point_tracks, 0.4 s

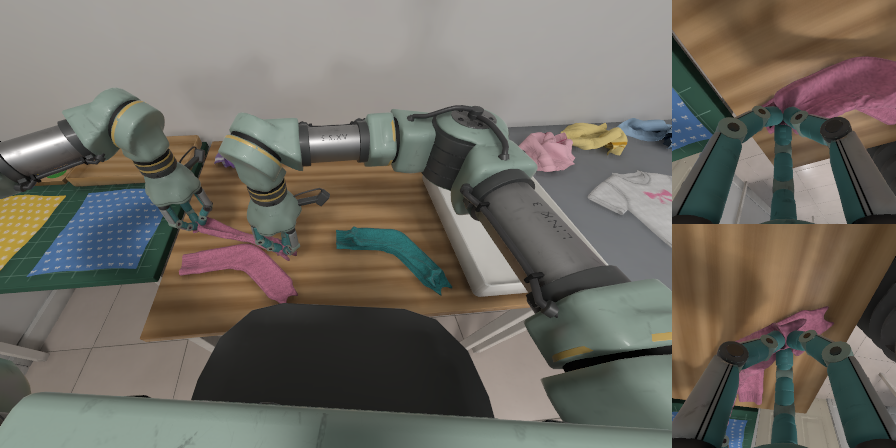R -110 44 530, 0 62 78, -22 76 -60, 3, tips 0 -7 148, 8 7 148, -9 6 148. L -316 -8 571, 0 62 78, 98 -17 13, 2, tips 0 8 148, 8 -6 148, -8 -6 147. Base. Head 3 52. Camera 1333, 0 -62 -79
0: (271.8, 205.3, 0.436)
1: (284.7, 239.3, 0.537)
2: (280.9, 248.3, 0.523)
3: (0.000, -0.007, 0.148)
4: (0.008, 0.007, 0.148)
5: (-0.009, 0.006, 0.148)
10: (168.0, 179.4, 0.477)
11: (200.8, 218.7, 0.572)
12: (190.7, 220.3, 0.569)
13: (0.000, 0.008, 0.148)
14: (0.008, -0.006, 0.148)
15: (-0.008, -0.006, 0.147)
base: (0.000, 0.000, 0.000)
head: (0.049, 0.900)

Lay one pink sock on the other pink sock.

0: (269.2, 213.1, 0.444)
1: (282.7, 244.8, 0.546)
2: (278.3, 254.7, 0.530)
3: (0.000, 0.009, 0.139)
4: (-0.011, -0.006, 0.135)
5: (0.010, -0.006, 0.135)
10: (168.2, 187.2, 0.484)
11: (201.0, 224.3, 0.580)
12: (189.5, 226.0, 0.577)
13: (0.000, -0.009, 0.139)
14: (-0.011, 0.006, 0.135)
15: (0.009, 0.005, 0.136)
